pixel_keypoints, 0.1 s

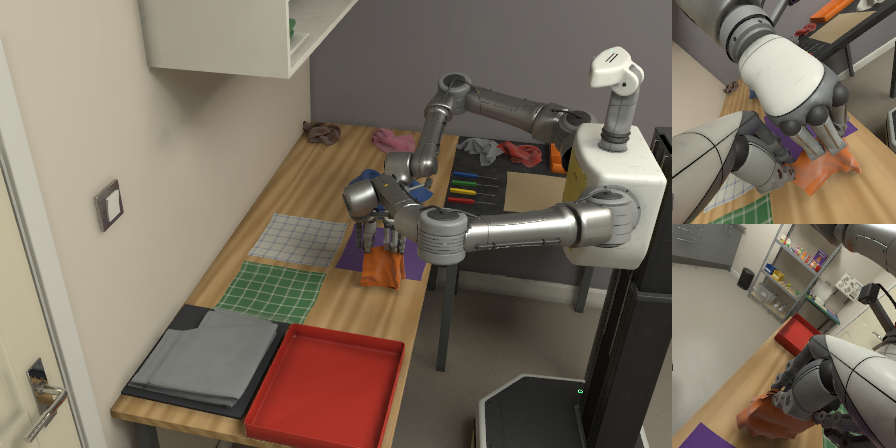R 173 69 1898, -2 89 45, -15 44 -88, 0, tips 16 38 134, 25 52 135, 6 51 135, -11 52 131. L 90 62 1907, -1 88 48, -15 47 -87, 0, tips 17 -40 134, 25 -54 136, 7 -54 135, -11 -52 131. Base. Camera 1195, 0 -85 -53

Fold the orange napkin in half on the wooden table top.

R563470494562525497561530497t503526490i496485493m500493496r500500500 L532469494530527497531521497t503471487i496519491m499508496r500500500 B500500500
